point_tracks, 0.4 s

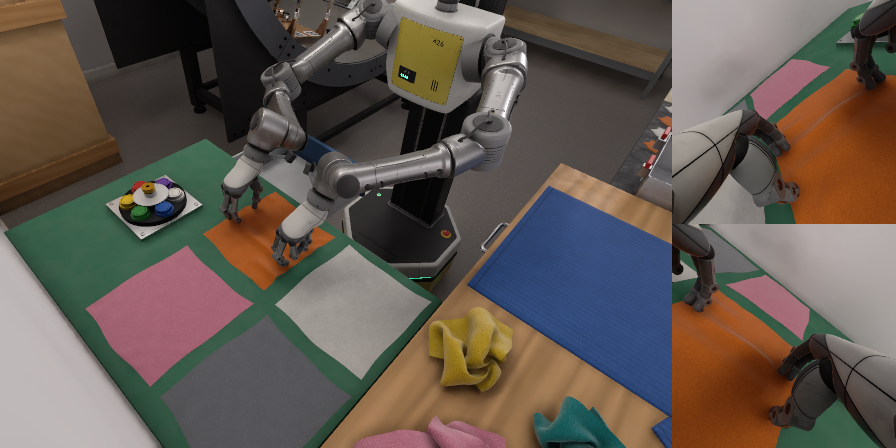R -240 -35 1068, -6 70 72, -67 50 -54, 47, tips 13 19 134, 25 82 135, 6 83 135, -11 43 71. L -102 68 977, -6 70 71, 73 -46 51, 48, tips 13 -19 134, 25 -82 135, 7 -83 135, -11 -43 71. Base. Camera 1593, 6 -70 -71
0: (239.7, 174.7, 0.982)
1: (254.6, 204.0, 1.086)
2: (234.5, 216.1, 1.050)
3: (0.013, 0.019, 0.134)
4: (0.025, 0.082, 0.135)
5: (0.006, 0.083, 0.135)
6: (-0.011, 0.043, 0.071)
10: (292.4, 216.0, 0.891)
11: (303.6, 244.3, 0.994)
12: (281.9, 258.0, 0.959)
13: (0.013, -0.019, 0.134)
14: (0.025, -0.082, 0.135)
15: (0.007, -0.083, 0.135)
16: (-0.011, -0.043, 0.071)
base: (0.000, 0.000, 0.000)

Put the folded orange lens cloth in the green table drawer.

0: (240.4, 176.5, 0.987)
1: (254.9, 205.7, 1.091)
2: (235.0, 217.7, 1.054)
4: (0.026, 0.082, 0.135)
10: (292.6, 218.1, 0.896)
11: (303.6, 246.3, 0.999)
12: (282.1, 259.8, 0.964)
14: (0.025, -0.082, 0.136)
15: (0.007, -0.082, 0.135)
16: (-0.011, -0.043, 0.070)
